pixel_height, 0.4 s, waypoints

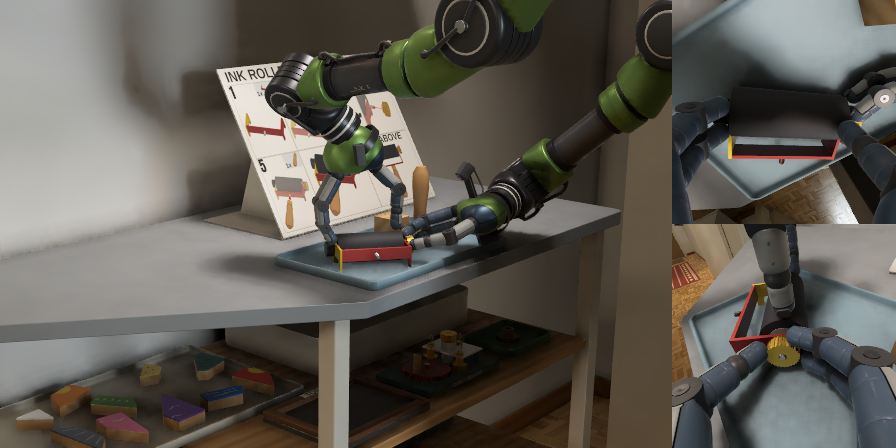R 121 441 1640, -91 29 -29, -28 8 96, 20, tips 0 -21 144, 12 10 145, -12 21 146. L 43 415 1623, 13 99 3, 96 -13 25, 85, tips 0 52 145, 12 -50 147, -12 -51 146. Base. Camera 473, 0 25 97, 100 -1 0

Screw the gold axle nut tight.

R413244026533500507486t500503499i500497500m500500500 L363233047501501495503t500500500i500500501m500495502 B500500500
